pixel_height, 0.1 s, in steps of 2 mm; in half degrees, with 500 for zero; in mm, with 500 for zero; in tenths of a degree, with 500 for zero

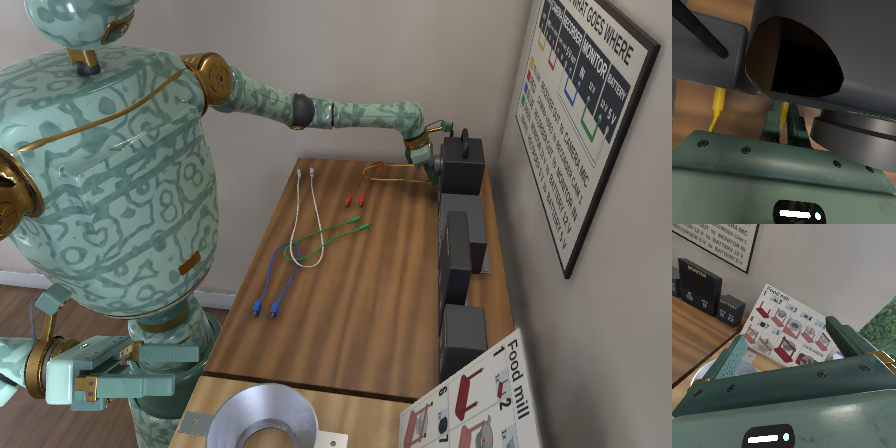R -199 464 325, 99 9 4, 9 -62 -78, 110. L 260 736 1133, 43 90 -7, -16 0 -99, 11. Base. Camera 1632, -2 62 79, 100 3 0

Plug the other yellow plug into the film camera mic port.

R177367584 L433178448499500499489 B500500500
